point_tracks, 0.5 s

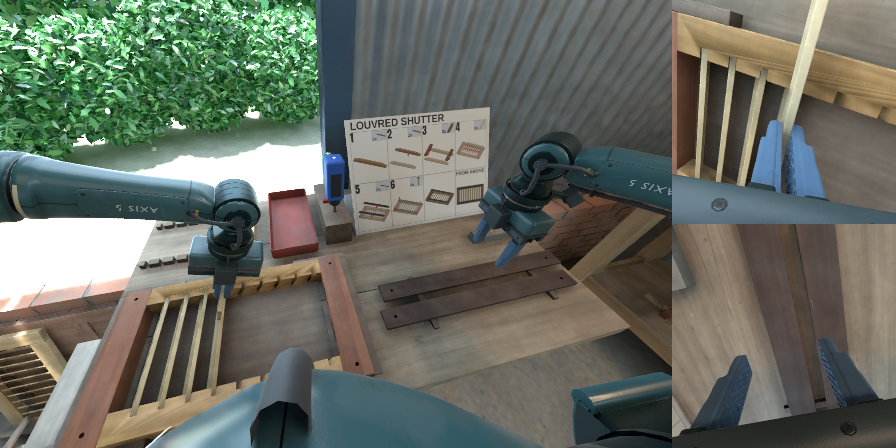R 324 51 513, 0 73 68, 23 66 -72, 60. L -220 129 474, -36 75 56, 90 12 41, 6. Base. Head -9 43. Camera 493, 0 -73 -68
0: (519.0, 201.7, 0.431)
1: (477.5, 234.0, 0.541)
2: (503.4, 261.9, 0.484)
10: (228.4, 246.4, 0.407)
11: (228.7, 289.5, 0.479)
12: (214.0, 289.3, 0.469)
base: (0.000, 0.000, 0.000)
head: (-0.152, 0.751)

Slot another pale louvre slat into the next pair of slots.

0: (519.1, 201.8, 0.432)
1: (477.5, 234.1, 0.541)
2: (503.4, 261.9, 0.485)
10: (280.4, 302.0, 0.354)
11: (254.0, 343.6, 0.412)
12: (242.1, 343.2, 0.402)
